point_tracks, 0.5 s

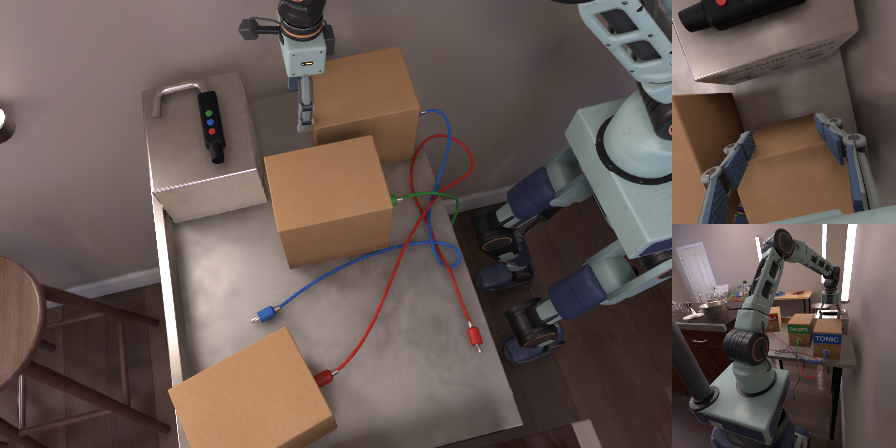R -65 -220 1031, -7 44 89, -21 -88 42, 85. Base. Camera 1853, -4 -43 -90
0: (299.9, 53.8, 0.924)
1: (304.4, 124.7, 1.009)
2: (293.5, 78.4, 1.054)
base: (0.000, 0.000, 0.000)

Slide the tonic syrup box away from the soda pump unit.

0: (325.1, 46.6, 0.926)
1: (328.2, 118.1, 1.010)
2: (315.8, 72.3, 1.055)
